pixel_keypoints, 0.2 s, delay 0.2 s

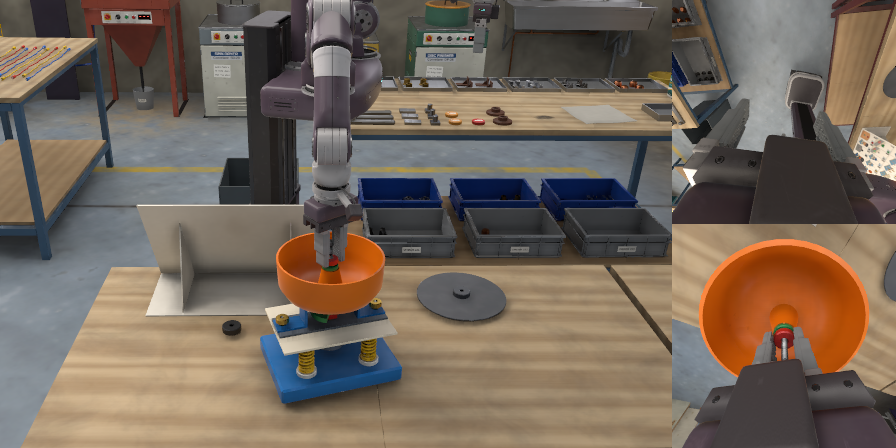R -10 62 1332, -1 89 45, 79 -27 56, 28. L 421 -527 2037, -2 89 45, -22 43 -87, 94. Base. Camera 914, 2 -89 -45

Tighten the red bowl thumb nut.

R494462500478549505509544496 L645169500640238500642226500 B500500500
